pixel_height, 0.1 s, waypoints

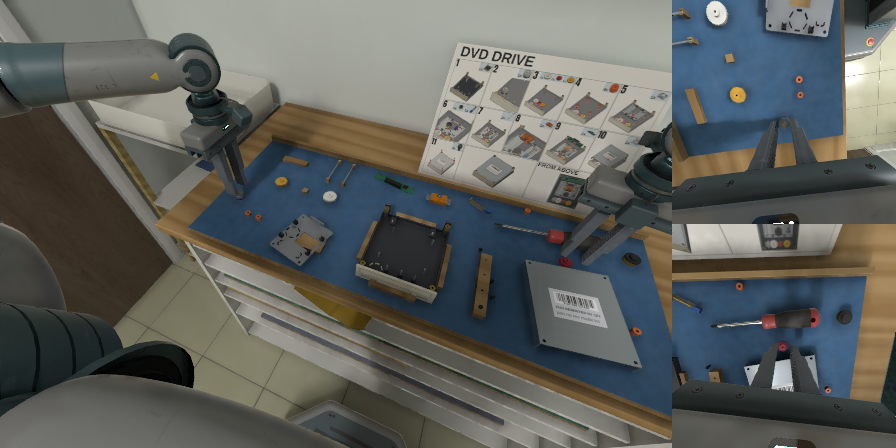R 452 458 312, 0 100 0, 83 0 -55, 24. L -226 455 496, 0 100 0, -41 0 -91, 24. Camera 511, 0 77 64, 100 0 0

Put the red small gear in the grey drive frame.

R576253049500500500500 L235184056
